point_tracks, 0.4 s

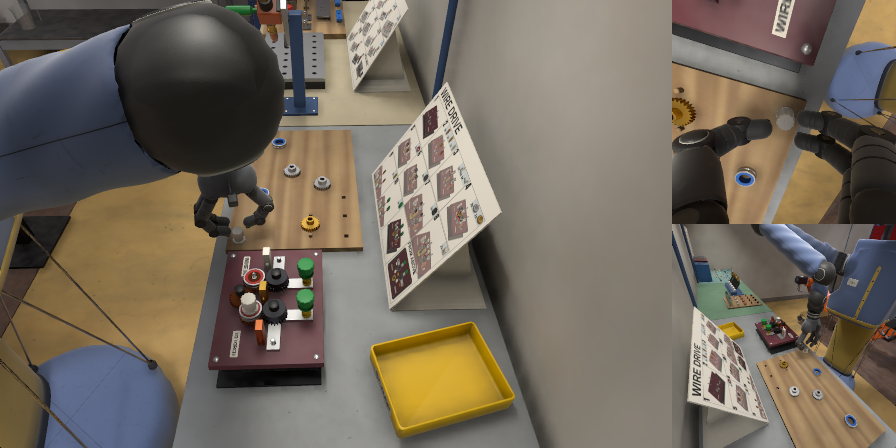R -212 7 966, -1 70 71, -97 17 -18, 27, tips 0 -25 158, 15 24 160, -15 24 160. Base. Camera 730, 1 -71 -71
0: (227.6, 183.5, 0.881)
1: (247.4, 224.2, 0.970)
2: (225.5, 228.0, 0.962)
3: (0.000, -0.025, 0.158)
4: (0.015, 0.024, 0.160)
5: (-0.015, 0.024, 0.160)
base: (0.000, 0.000, 0.000)

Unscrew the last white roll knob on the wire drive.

0: (222.2, 162.1, 0.822)
1: (240.7, 211.8, 0.903)
2: (223.9, 207.1, 0.912)
3: (0.000, -0.020, 0.157)
4: (0.015, 0.020, 0.159)
5: (-0.015, 0.020, 0.159)
